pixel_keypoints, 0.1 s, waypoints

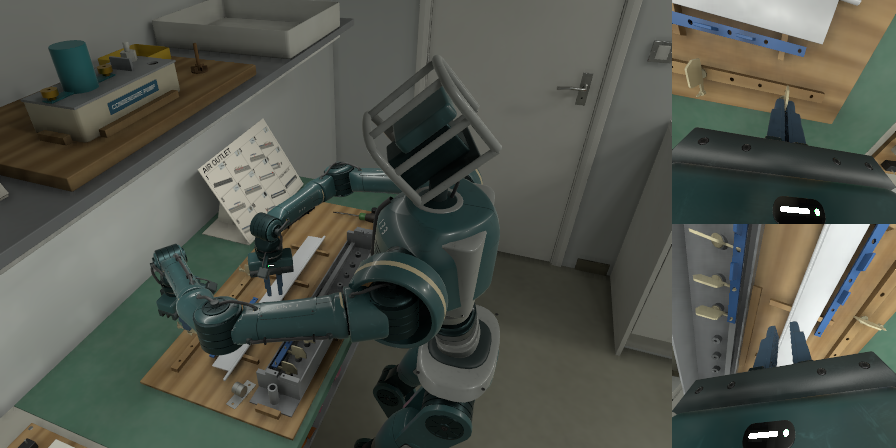R -164 177 1316, 3 81 58, -98 13 -12, 18. L -371 251 1233, 3 82 58, -38 54 -75, 2. Base. Camera 1828, -3 -82 -58

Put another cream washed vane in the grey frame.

R423510565434557566423565557 L384569523391624524394619519 B500500500
